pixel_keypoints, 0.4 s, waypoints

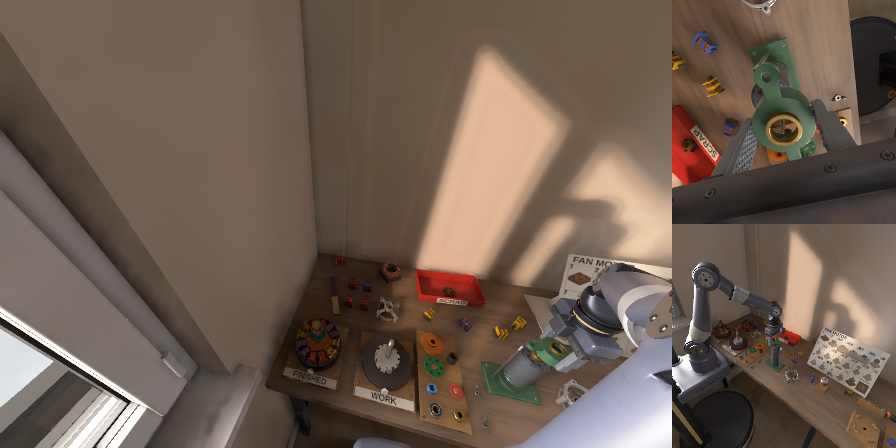R 501 290 512, 0 81 59, -23 57 -79, 58. Base. Camera 764, 0 -81 -59

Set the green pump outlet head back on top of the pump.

R742639546703661532717704552 B500500500
